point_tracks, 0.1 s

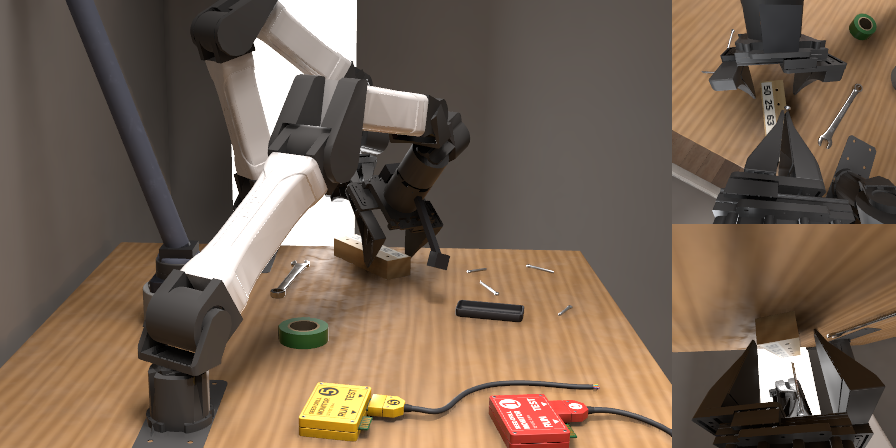R 82 50 1482, -36 60 72, -84 13 -53, 74. L 47 -35 1515, 21 87 -45, -96 9 -27, 3. Camera 458, 0 -97 -26
0: (422.0, 207.7, 1.396)
1: (413.3, 251.2, 1.507)
2: (363.5, 260.1, 1.457)
10: (348.4, 137.4, 1.570)
11: (358.3, 201.4, 1.512)
12: (372.1, 200.2, 1.518)

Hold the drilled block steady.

0: (422.1, 207.5, 1.396)
1: (411.2, 251.4, 1.505)
2: (366.0, 259.5, 1.460)
10: (348.5, 137.4, 1.570)
11: (359.2, 201.3, 1.513)
12: (371.3, 200.2, 1.518)
